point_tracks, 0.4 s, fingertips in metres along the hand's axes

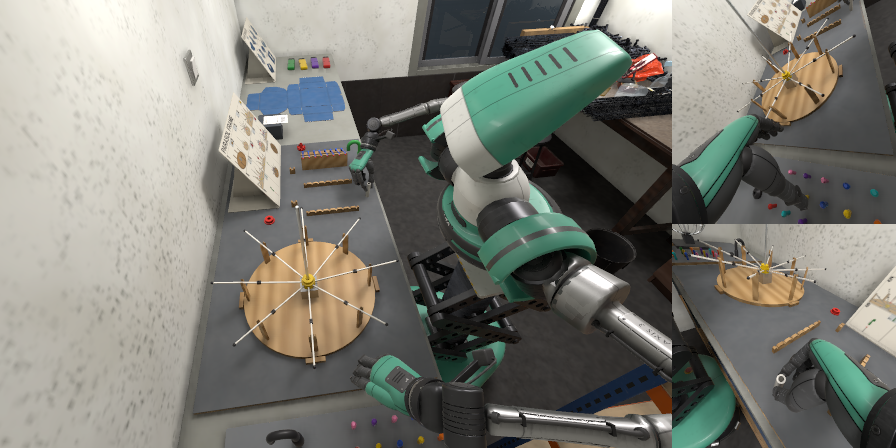R 118 -140 1186, 28 86 43, -79 46 -41, 3, tips 14 32 124, 16 57 126, 7 44 72, -10 40 64, -21 39 57. L 104 312 596, 2 69 72, 68 52 -52, 96, tips 15 12 123, 21 -106 124, 4 -106 125, -12 -107 122, -28 -104 102. Base. Camera 826, -2 -69 -73
0: (358.6, 155.6, 1.135)
1: (368.7, 184.7, 1.191)
2: (364.0, 187.2, 1.181)
3 thumb: (0.014, 0.032, 0.124)
4 index: (0.016, 0.057, 0.126)
5 middle: (0.007, 0.044, 0.072)
6 ring: (-0.010, 0.040, 0.064)
7 little: (-0.021, 0.039, 0.057)
10: (397.6, 365.1, 0.509)
11: (414.7, 413.8, 0.566)
12: (367.4, 365.0, 0.626)
13 thumb: (0.015, 0.012, 0.123)
14 index: (0.021, -0.106, 0.124)
15 middle: (0.004, -0.106, 0.125)
16 ring: (-0.012, -0.107, 0.122)
17 little: (-0.028, -0.104, 0.102)
base: (0.000, 0.000, 0.000)

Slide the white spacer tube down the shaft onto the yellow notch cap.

0: (357.8, 149.2, 1.102)
1: (367.9, 179.6, 1.158)
2: (363.8, 181.8, 1.150)
3 thumb: (0.016, 0.041, 0.123)
4 index: (0.017, 0.048, 0.124)
5 middle: (0.007, 0.044, 0.067)
6 ring: (-0.010, 0.040, 0.060)
7 little: (-0.021, 0.040, 0.054)
10: (397.7, 365.1, 0.509)
11: (414.8, 413.8, 0.565)
12: (367.5, 365.0, 0.626)
